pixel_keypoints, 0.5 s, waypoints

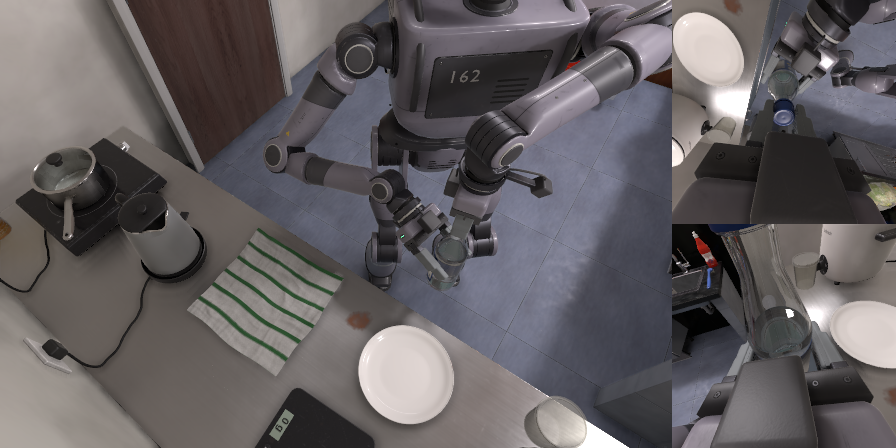R 240 80 826, 64 77 -9, -74 57 -37, 67. L 228 -2 719, 5 54 84, 45 -76 46, 29. Camera 877, -4 -55 -83

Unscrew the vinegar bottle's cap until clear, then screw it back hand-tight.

R577489497626539495603573499 L641434502630495487620499517
